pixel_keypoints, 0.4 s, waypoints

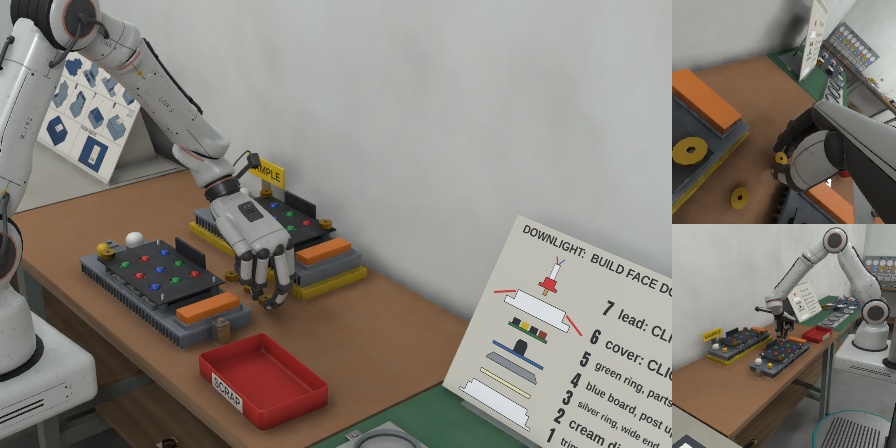R -126 127 1827, 0 91 41, 74 28 -61, 17, tips 22 45 176, 34 83 178, 9 85 178, -14 58 83, -30 58 76. Base. Camera 909, 1 -91 -41

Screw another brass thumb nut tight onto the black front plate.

R399473479396563477406568483t501512497i499494498m499495498r500502497l500501497 B500500500
